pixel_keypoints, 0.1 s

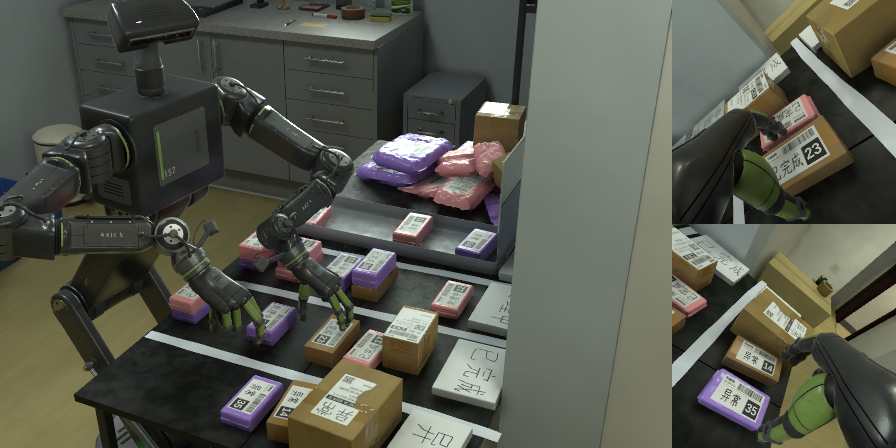R -190 205 1579, 8 90 42, 90 12 -43, 85, tips 15 -3 125, 24 97 126, 6 97 126, -10 40 66, -21 39 60. L -27 210 1818, 9 90 42, -89 -11 43, 87, tips 15 4 125, 24 -97 126, 6 -98 125, -10 -42 61, -21 -39 54. Base. Camera 1073, -2 -89 -45

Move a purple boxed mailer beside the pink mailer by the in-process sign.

R392577500378651500424665500t500500500i500501500m500501500r500500500l500500500 L461554507448620506486631508t500498500i500500500m500502500r500502503l500499502 B500500500
